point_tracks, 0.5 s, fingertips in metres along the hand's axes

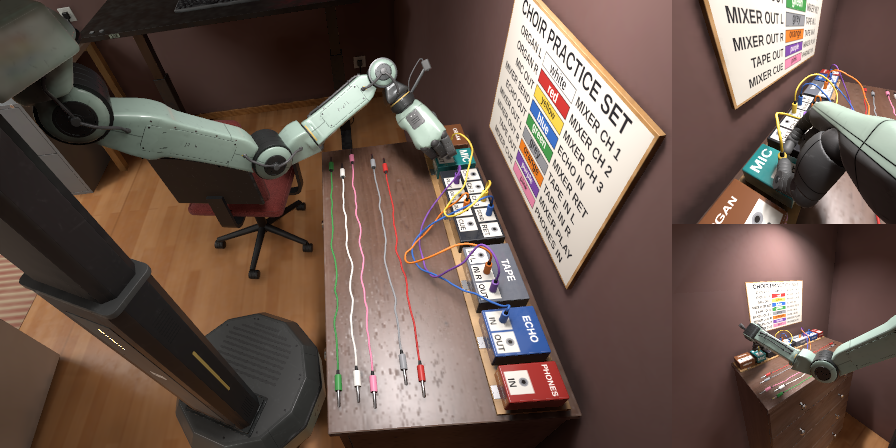R 299 -198 1056, 64 40 66, 21 73 -65, 0, tips 21 43 129, 24 69 131, 8 54 76, -14 52 68. Base. Camera 797, -12 -64 -76
0: (426.1, 122.3, 0.977)
1: (446.9, 145.7, 1.063)
2: (449.9, 150.3, 1.050)
3 thumb: (0.021, 0.043, 0.129)
4 index: (0.024, 0.069, 0.131)
5 middle: (0.008, 0.054, 0.076)
6 ring: (-0.014, 0.052, 0.068)
base: (0.000, 0.000, 0.000)

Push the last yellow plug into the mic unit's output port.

0: (426.2, 126.5, 0.987)
1: (446.6, 149.5, 1.073)
2: (449.6, 154.1, 1.060)
3 thumb: (0.025, 0.064, 0.117)
4 index: (0.029, 0.049, 0.118)
base: (0.000, 0.000, 0.001)
